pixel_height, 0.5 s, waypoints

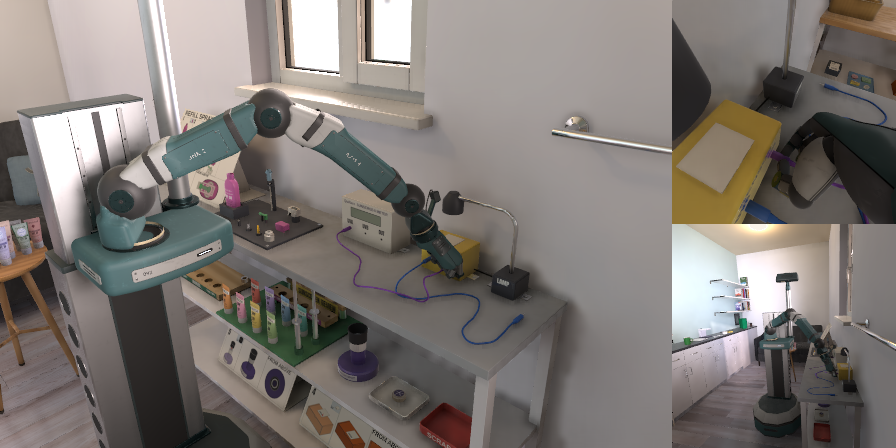R 249 647 1173, 8 82 56, 65 38 -65, 0, tips 16 37 105, 19 56 108, 6 45 63. Base. Camera 674, -1 40 92, 100 3 0

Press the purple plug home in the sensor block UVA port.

R444269028500500500511t500488501i499513500m500499503 B500500500
